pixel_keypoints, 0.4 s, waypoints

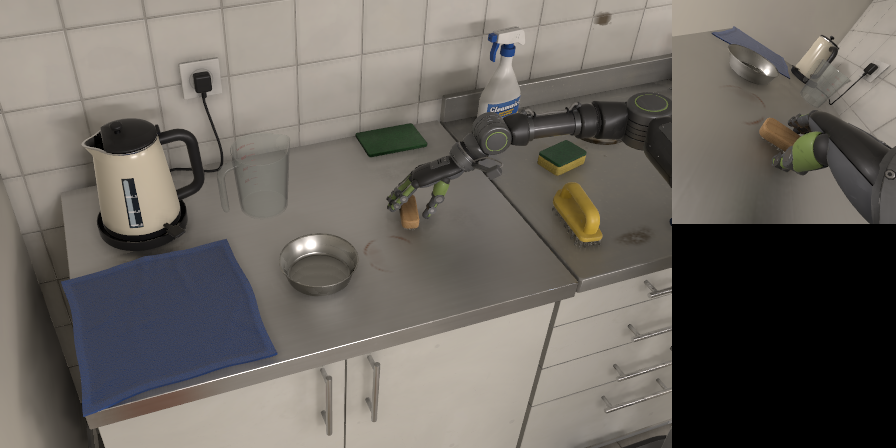R 178 -27 1532, -13 86 49, -99 -12 -5, 57, tips 16 39 114, 26 112 104, 6 114 111, -14 115 103, -29 96 92. Camera 976, 0 -77 -64

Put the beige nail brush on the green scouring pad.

R595401500594481499575477500t506528488i499490505m500485505r502491505l500501500
